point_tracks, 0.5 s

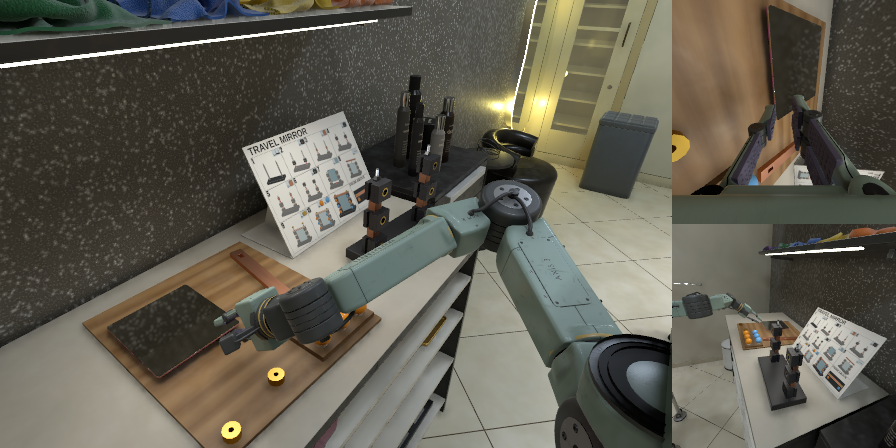R -183 181 759, -61 26 75, -43 -90 -4, 20. Base. Camera 625, 1 -87 -50
0: (264.8, 318.1, 0.669)
1: (237.0, 334.8, 0.759)
2: (226.9, 314.5, 0.758)
base: (0.000, 0.000, 0.000)

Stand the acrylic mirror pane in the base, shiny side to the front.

0: (245.9, 336.7, 0.685)
1: (219.1, 348.8, 0.775)
2: (208.8, 329.4, 0.771)
